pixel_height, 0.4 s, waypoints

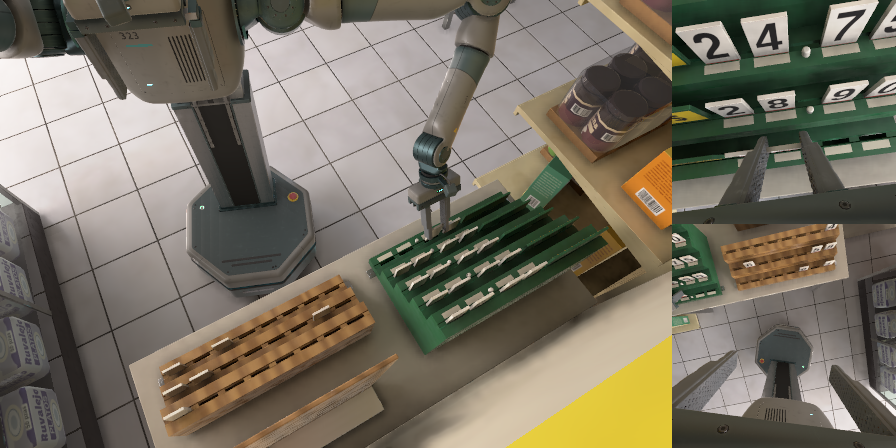R -253 507 477, 0 100 0, -99 0 -14, 128. L 288 1060 488, 21 90 -38, -88 0 -48, 43. Base. Camera 1150, 1 90 43, 100 -1 0

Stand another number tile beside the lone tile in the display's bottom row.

R165083643500500500500 L435231080500500499490 B500499500
